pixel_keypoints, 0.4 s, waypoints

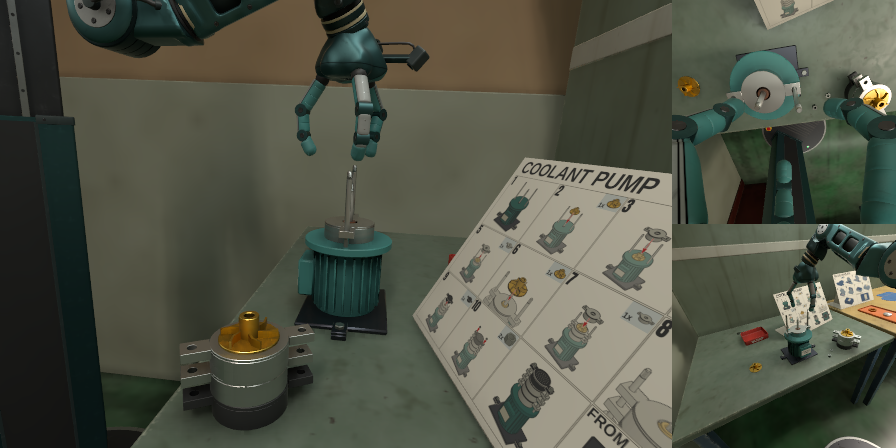R 15 -110 550, -5 97 23, -71 13 -70, 90, tips 0 -53 152, 46 27 152, -46 27 153. Base. Camera 287, 5 -97 -23

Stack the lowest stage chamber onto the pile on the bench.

R521259562535383567493384553t500500500i500500500m500500500 B500500500
